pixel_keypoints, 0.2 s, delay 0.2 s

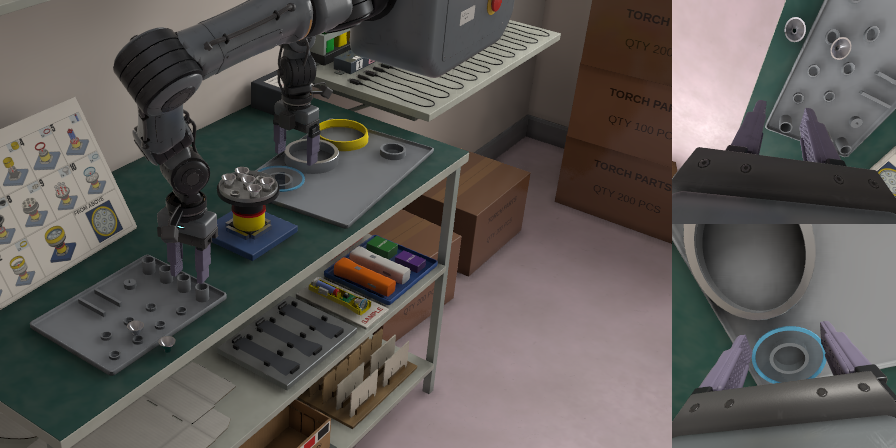R -93 -166 2279, -4 85 52, 81 33 -49, 84. L -264 84 1760, -4 85 53, -93 -23 30, 43. Base. Camera 1125, 4 -85 -53

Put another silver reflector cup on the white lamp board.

R460323500 L333551480322627482351643480
